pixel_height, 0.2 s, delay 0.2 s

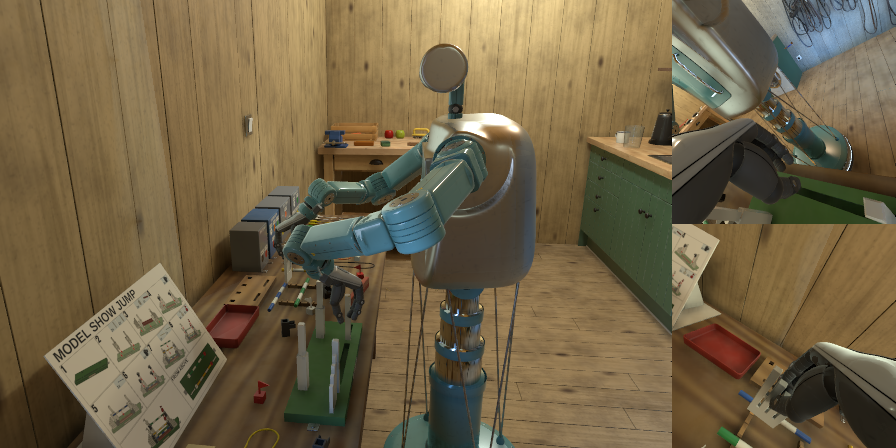R -159 562 1477, -3 97 -26, -99 0 14, 3, tips 15 37 124, 21 54 125, 4 54 125. L 18 562 1073, 1 100 0, -80 1 -60, 19, tips 15 -30 124, 21 -64 126, 4 -64 126. Base. Camera 725, 0 30 95, 100 1 0

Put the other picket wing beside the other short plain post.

R286254163500500500497t502517494i499489495m500494497 L346315163500500500499t500501500i500500500m500500500 B404474499
